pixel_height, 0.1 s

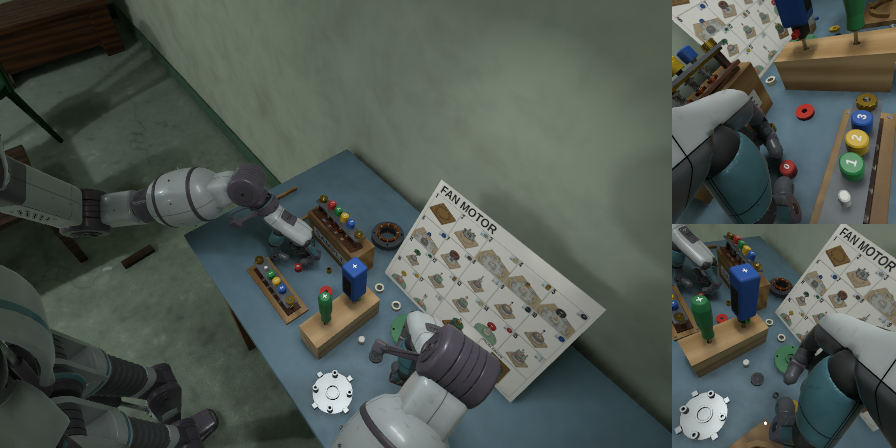R 102 798 299, -29 95 -10, 31 20 93, 8, tips 24 38 133, 26 78 136, 9 54 92. L -127 973 636, -5 98 -18, -98 -1 18, 15, tips 24 -33 133, 26 -83 135, 9 -54 93. Base. Camera 999, -1 79 62, 100 2 0

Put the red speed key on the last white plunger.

R397360201t500499500i500500500m500500499 L295261024499501500499t500501500i500500500m500500499 B500500500
